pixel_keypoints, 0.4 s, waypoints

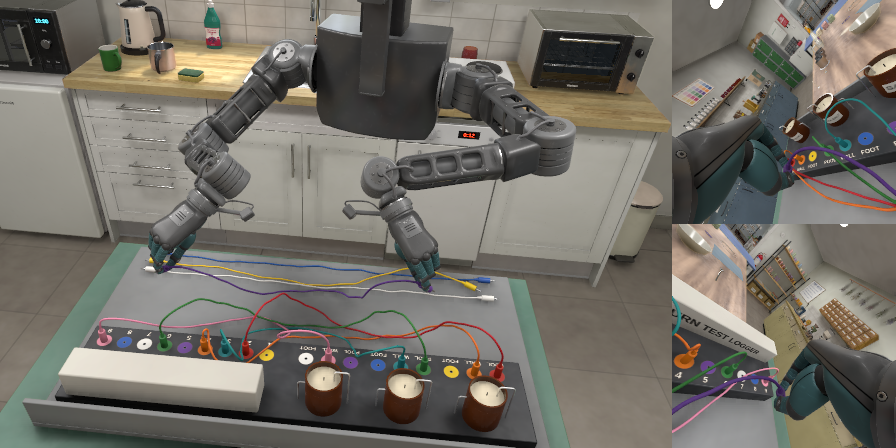R -344 86 1089, -41 75 52, -55 25 -80, 2, tips 15 35 124, 16 59 124, 6 45 62, -10 43 56. L 169 115 1059, 31 82 48, -35 -37 86, 2, tips 15 -35 124, 16 -59 125, 7 -45 62, -11 -43 56. Base. Camera 899, 3 -81 -59

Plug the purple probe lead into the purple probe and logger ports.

R344505449342584441334587446t502516494i503485494r500500500 L547519456547601450552607456t503479492i504521491m500501501r500500500 B500500500
